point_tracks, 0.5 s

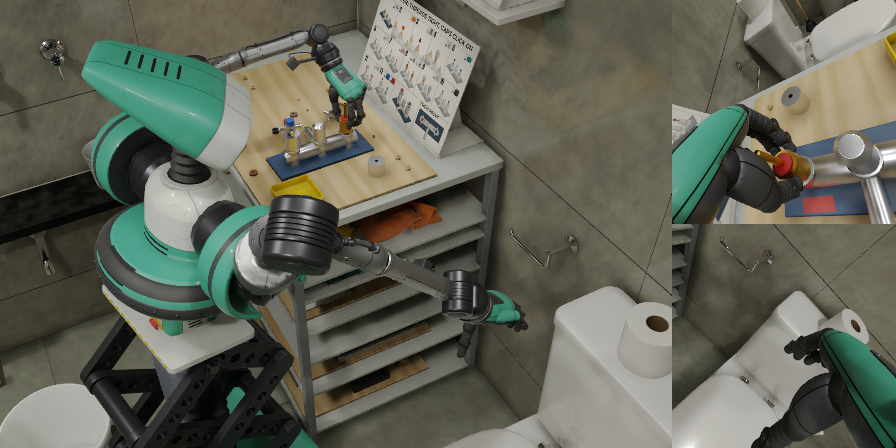R 272 203 1428, 3 74 67, 78 -44 45, 96, tips 15 -12 123, 21 106 124, 4 106 125, -13 107 122, -28 104 102. L 25 -261 1963, 4 75 66, -71 -44 54, 24, tips 16 -26 124, 24 -65 126, 6 -65 125, -10 -42 56, -22 -42 51. Base. Camera 2045, -4 -75 -67
0: (490.0, 288.8, 1.348)
1: (461.2, 350.2, 1.402)
2: (504.9, 318.2, 1.454)
3: (0.015, -0.012, 0.123)
4: (0.021, 0.106, 0.124)
5: (0.004, 0.106, 0.125)
6: (-0.013, 0.107, 0.122)
7: (-0.028, 0.104, 0.102)
10: (343.2, 78.1, 1.884)
11: (338.6, 116.3, 1.975)
12: (351.3, 122.8, 1.951)
13: (0.016, -0.026, 0.124)
14: (0.024, -0.065, 0.126)
15: (0.006, -0.065, 0.125)
16: (-0.010, -0.042, 0.056)
17: (-0.022, -0.042, 0.051)
base: (0.000, 0.000, 0.000)

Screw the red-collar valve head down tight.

0: (490.1, 289.1, 1.348)
1: (461.3, 350.4, 1.402)
2: (504.9, 318.4, 1.454)
10: (342.6, 78.2, 1.883)
11: (340.9, 117.0, 1.972)
12: (348.5, 122.2, 1.953)
13: (0.016, -0.028, 0.124)
14: (0.024, -0.063, 0.125)
15: (0.005, -0.064, 0.124)
16: (-0.010, -0.043, 0.056)
base: (0.000, 0.000, 0.001)
